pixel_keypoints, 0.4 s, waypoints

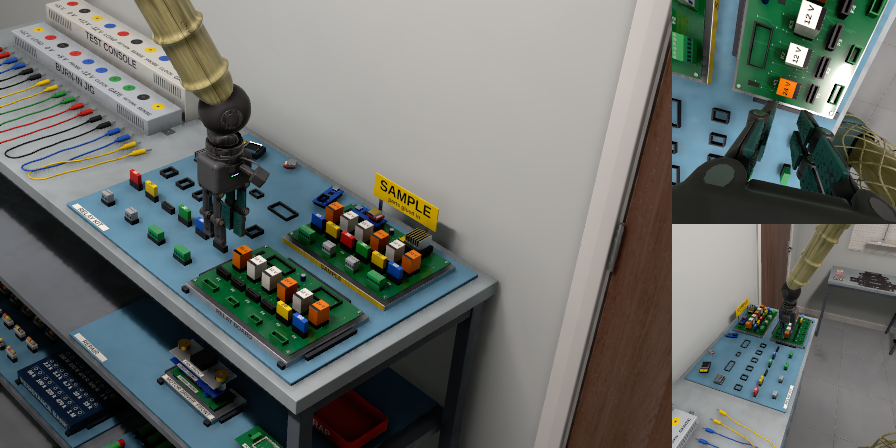R -196 4 1853, -6 84 55, -72 34 -60, 29. Base. Camera 1147, 6 -83 -56

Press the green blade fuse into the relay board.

R344364563357440561336454562 B500500500
